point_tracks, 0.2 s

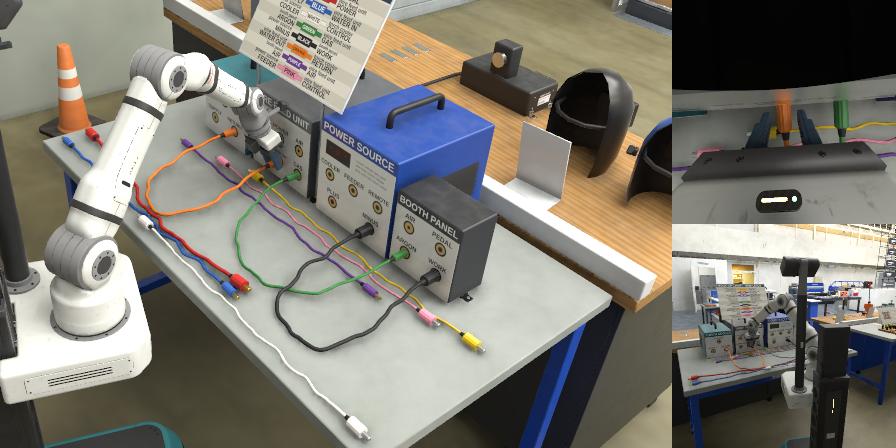R -171 -169 2078, 23 61 76, 66 48 -58, 37. Base. Camera 1162, 7 -81 -59
0: (258.7, 129.5, 1.987)
1: (265.6, 156.0, 2.095)
2: (278.5, 165.2, 2.062)
base: (0.000, 0.000, 0.000)

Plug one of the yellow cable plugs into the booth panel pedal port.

0: (256.7, 124.1, 1.971)
1: (263.9, 151.0, 2.079)
2: (276.8, 160.2, 2.046)
